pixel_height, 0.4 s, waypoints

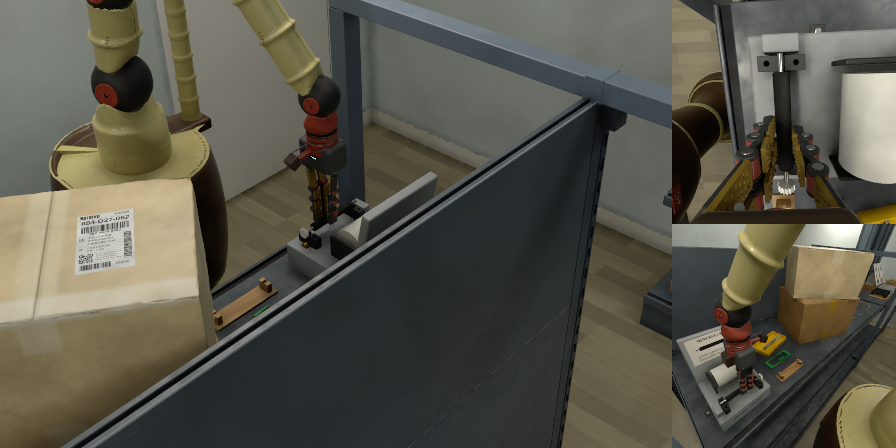R -70 1125 1570, 0 100 1, 71 1 -71, 17. Camera 1236, -3 59 80, 100 5 0

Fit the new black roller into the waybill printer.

R326215101500500500483
